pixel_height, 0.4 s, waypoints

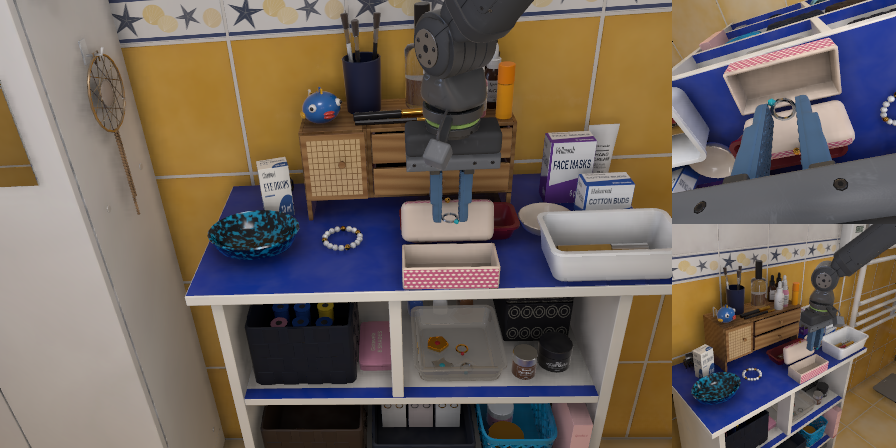R 116 405 675, 1 100 5, -100 0 8, 22. Camera 518, -4 52 85, 100 8 0

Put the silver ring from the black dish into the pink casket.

R449253043500501500493
